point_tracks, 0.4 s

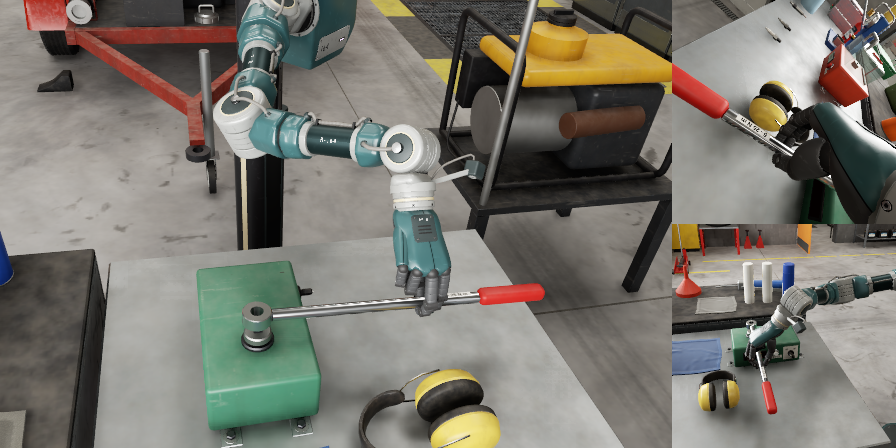R 128 111 925, -9 81 58, 23 58 -78, 11, tips 16 40 124, 23 66 125, 7 66 125, -10 43 56, -22 42 51. Camera 1660, 7 -81 -59
0: (435.3, 232.6, 0.855)
1: (416.8, 289.4, 0.937)
2: (423.8, 303.4, 0.913)
3: (0.016, 0.040, 0.124)
4: (0.023, 0.066, 0.125)
5: (0.007, 0.066, 0.125)
6: (-0.010, 0.043, 0.056)
7: (-0.022, 0.042, 0.051)

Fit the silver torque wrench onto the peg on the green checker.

0: (434.1, 236.4, 0.861)
1: (417.1, 295.1, 0.938)
2: (421.6, 304.1, 0.922)
3: (0.019, 0.072, 0.108)
4: (0.021, 0.049, 0.119)
5: (0.005, 0.050, 0.118)
6: (-0.011, 0.043, 0.056)
